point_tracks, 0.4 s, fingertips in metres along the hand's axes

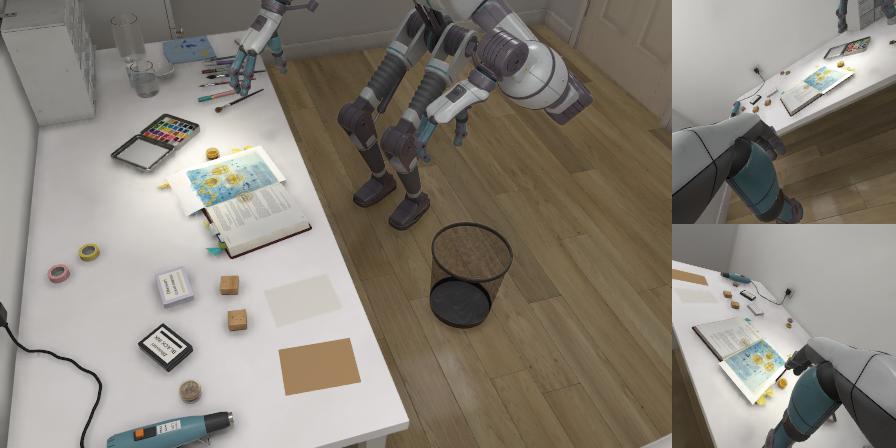R -192 -381 1571, 0 72 70, -69 50 -52, 119, tips 21 -14 152, 30 130 154, 6 130 155. L 248 -186 1420, 1 71 70, 89 -33 32, 78, tips 22 -8 154, 30 -106 155, 6 -107 154. Camera 1773, 0 -71 -70
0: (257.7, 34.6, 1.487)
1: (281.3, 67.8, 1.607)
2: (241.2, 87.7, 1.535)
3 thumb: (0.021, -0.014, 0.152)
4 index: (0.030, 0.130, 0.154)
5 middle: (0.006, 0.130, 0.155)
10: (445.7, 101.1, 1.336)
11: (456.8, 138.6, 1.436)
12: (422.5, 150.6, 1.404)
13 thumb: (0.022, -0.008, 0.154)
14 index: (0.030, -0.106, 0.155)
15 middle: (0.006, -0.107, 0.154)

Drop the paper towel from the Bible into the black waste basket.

0: (252.4, 29.8, 1.526)
1: (275.9, 62.3, 1.646)
2: (236.5, 81.8, 1.574)
10: (402.2, 100.6, 1.343)
11: (414.9, 141.6, 1.433)
12: (381.8, 146.3, 1.420)
13 thumb: (0.022, -0.017, 0.153)
14 index: (0.030, -0.097, 0.155)
15 middle: (0.006, -0.097, 0.154)
